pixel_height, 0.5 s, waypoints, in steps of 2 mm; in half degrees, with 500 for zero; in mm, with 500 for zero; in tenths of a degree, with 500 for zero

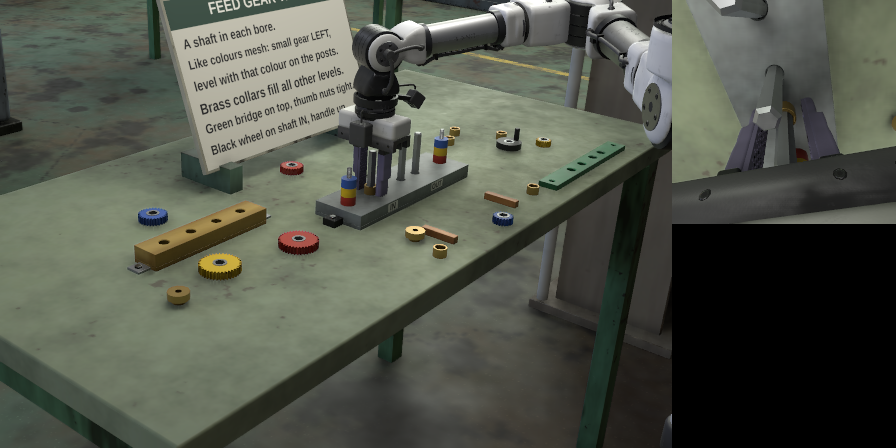R 77 552 1376, 0 100 -1, 77 -1 -63, 33. Base. Camera 1411, 2 41 91, 100 -4 0

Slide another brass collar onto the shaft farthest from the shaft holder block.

R373153457 B500500500
